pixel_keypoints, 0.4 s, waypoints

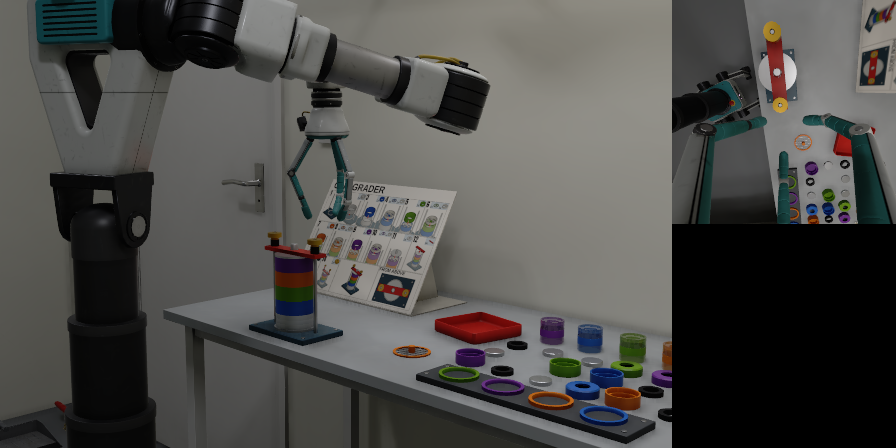R -15 -22 1710, 1 99 14, 99 -3 13, 64, tips 0 -37 200, 34 20 200, -34 19 200. Base. Camera 1283, -1 -99 -14

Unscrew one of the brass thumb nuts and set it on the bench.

R475406514461497520492498508t500511499i490494499m510495499
